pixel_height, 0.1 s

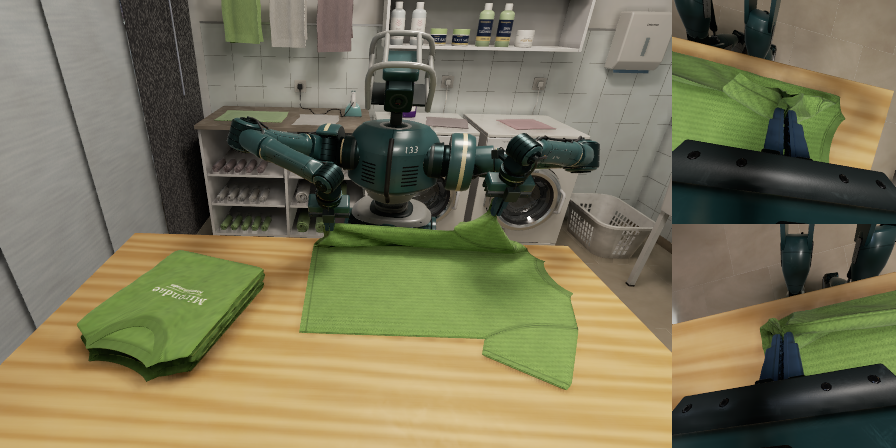R -11 532 1005, 1 89 45, 100 0 -3, 2. L 450 453 962, 2 93 36, 100 0 -4, 4. Base. Camera 621, 1 46 89, 100 -2 0

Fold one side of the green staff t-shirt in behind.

R328227087504500500498 L497215161503500499496 B500500500
